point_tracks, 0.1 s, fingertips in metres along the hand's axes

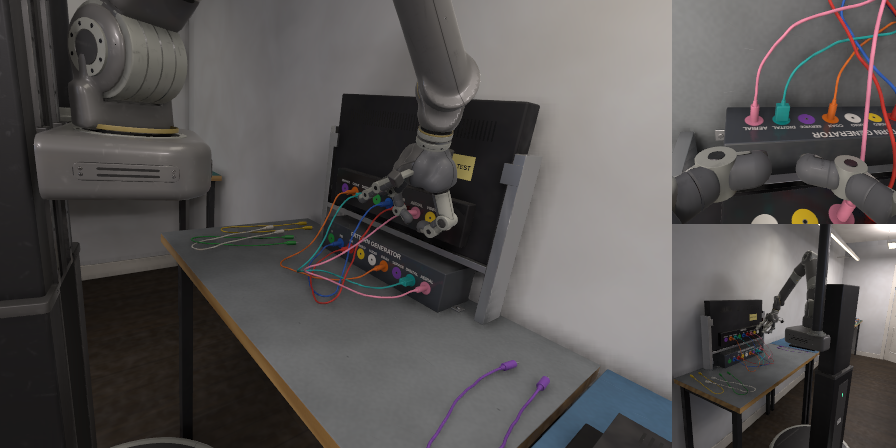R 159 3 743, -6 81 58, -62 -48 61, 17, tips 0 -21 157, 30 125 157, 0 19 160, -30 124 157. Base. Camera 391, 11 -95 -28
0: (425.1, 171.7, 0.673)
1: (420.1, 228.7, 0.732)
2: (406.5, 219.9, 0.754)
3 thumb: (0.000, -0.021, 0.157)
4 index: (0.030, 0.125, 0.157)
5 middle: (0.000, 0.019, 0.160)
6 ring: (-0.030, 0.124, 0.157)
base: (0.000, 0.000, 0.000)

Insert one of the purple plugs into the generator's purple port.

0: (439.8, 189.2, 0.648)
1: (434.9, 247.3, 0.705)
2: (420.6, 237.8, 0.728)
3 thumb: (0.000, -0.021, 0.158)
4 index: (0.030, 0.124, 0.157)
